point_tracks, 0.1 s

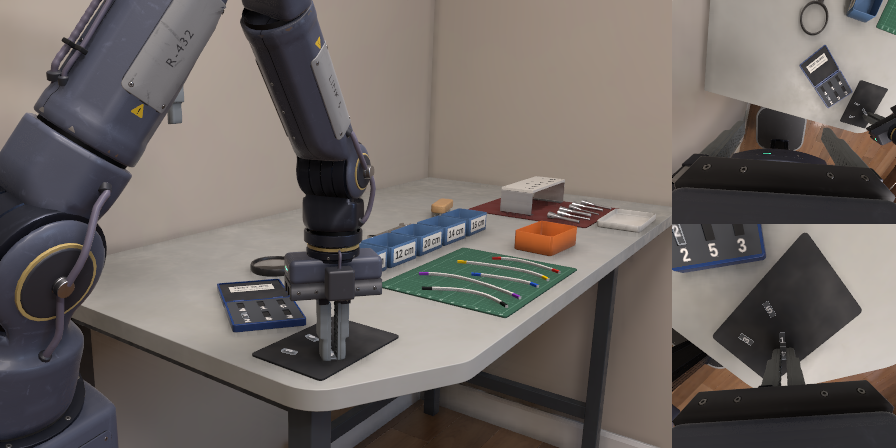R -4 154 835, -1 97 22, 97 -4 23, 7. L -277 -157 959, -1 97 23, 90 11 -43, 110. Camera 358, 1 -97 -23
0: (332.1, 253.8, 0.808)
1: (320.8, 348.3, 0.832)
2: (342.0, 346.5, 0.838)
10: (135.3, 24.3, 0.932)
11: (176.4, 114.2, 0.931)
12: (105.7, 110.5, 0.987)

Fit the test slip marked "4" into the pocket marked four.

0: (331.9, 247.9, 0.807)
1: (321.6, 342.7, 0.832)
2: (340.7, 341.0, 0.837)
10: (135.0, 24.3, 0.932)
11: (176.3, 114.1, 0.931)
12: (105.5, 110.5, 0.987)
